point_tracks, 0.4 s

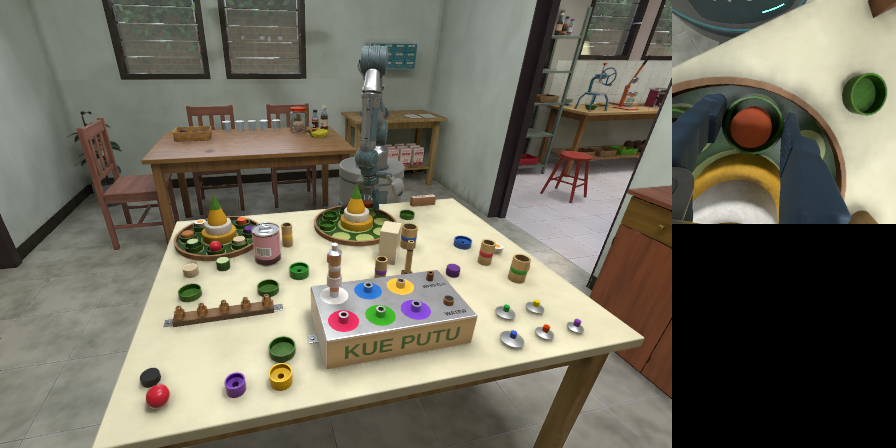R 179 -76 1593, 21 78 59, 85 15 -51, 67. Base. Camera 694, 1 -89 -45
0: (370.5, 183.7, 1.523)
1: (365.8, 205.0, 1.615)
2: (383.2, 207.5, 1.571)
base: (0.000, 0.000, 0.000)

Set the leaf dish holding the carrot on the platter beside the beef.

0: (370.2, 188.4, 1.532)
1: (364.1, 209.0, 1.629)
2: (384.4, 212.1, 1.577)
